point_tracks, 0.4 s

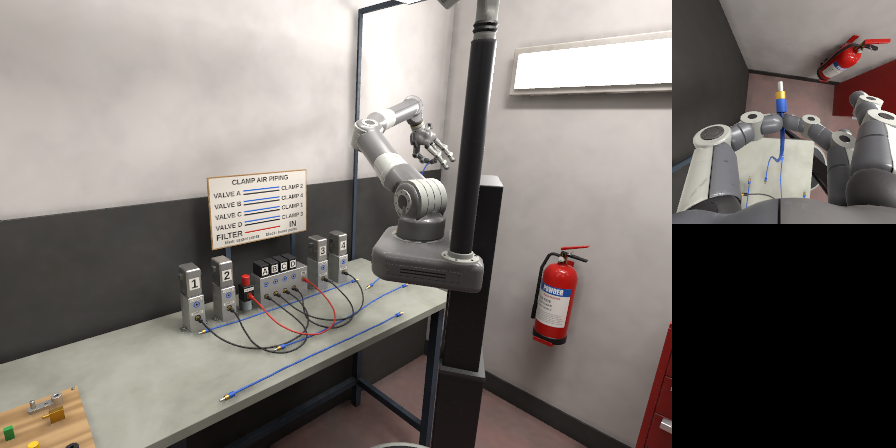R 438 -284 1794, 43 76 49, 68 9 -73, 0, tips 0 -14 159, 30 94 177, 0 7 163, -30 94 177. Base. Camera 720, 2 -96 -27
0: (421.6, 139.0, 1.735)
1: (427.9, 161.6, 1.801)
2: (431.6, 161.4, 1.786)
3: (0.000, -0.014, 0.159)
4: (0.030, 0.094, 0.177)
5: (0.000, 0.007, 0.163)
6: (-0.030, 0.094, 0.177)
base: (0.000, 0.000, 0.000)

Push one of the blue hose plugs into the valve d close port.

0: (415.4, 115.8, 1.679)
1: (421.2, 140.0, 1.749)
2: (425.2, 139.7, 1.735)
3: (0.000, 0.007, 0.144)
5: (0.000, -0.028, 0.133)
